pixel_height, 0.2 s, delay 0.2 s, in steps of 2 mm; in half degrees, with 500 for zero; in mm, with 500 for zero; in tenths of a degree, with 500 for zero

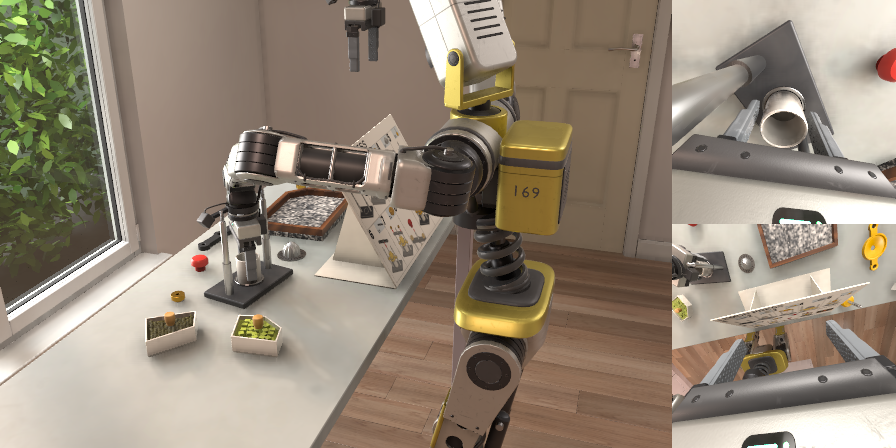R 53 312 1617, 0 100 0, 37 0 93, 110. L -211 706 1401, 0 100 0, -32 0 95, 66. Base. Camera 1633, -1 40 92, 100 3 0

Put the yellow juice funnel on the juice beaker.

L244235502500500500500 B500500500
